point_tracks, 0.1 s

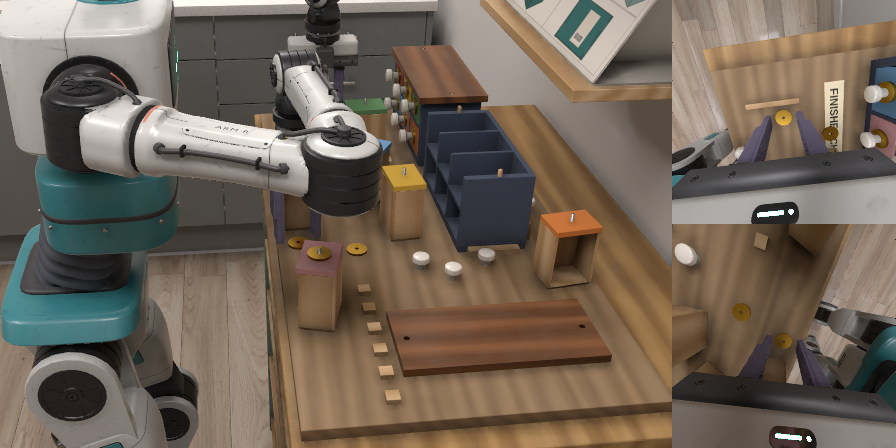R -59 11 1313, -2 86 51, -95 14 -27, 46. L -27 -206 1677, -2 86 51, 99 -6 13, 46. Base. Camera 724, 2 -86 -51
0: (296.4, 160.6, 1.251)
1: (317.2, 226.9, 1.322)
2: (276.1, 233.0, 1.304)
10: (321.7, 61.0, 1.615)
11: (337.6, 118.4, 1.681)
12: (304.8, 119.8, 1.672)
base: (0.000, 0.000, 0.000)

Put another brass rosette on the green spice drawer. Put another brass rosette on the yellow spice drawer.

0: (296.8, 162.4, 1.252)
1: (317.6, 228.6, 1.322)
2: (276.5, 234.8, 1.305)
10: (321.4, 62.0, 1.616)
11: (337.4, 119.3, 1.682)
12: (304.5, 120.7, 1.673)
